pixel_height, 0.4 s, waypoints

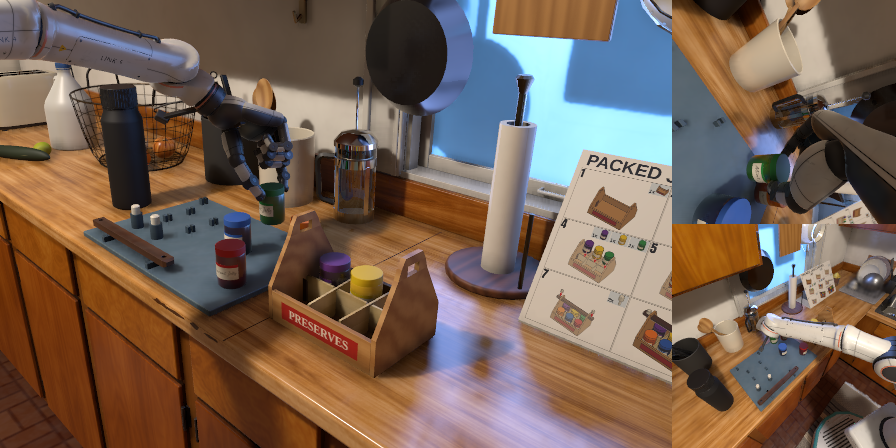R -124 366 1074, 38 87 -31, 63 0 78, 26, tips 22 33 176, 22 99 178, 9 61 97, -14 57 87, -30 57 79. Base. Camera 495, 1 38 92, 100 -2 0

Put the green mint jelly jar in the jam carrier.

R281150215500500500485t502528493i504472492m500500495r500502494l500502495 B500500500
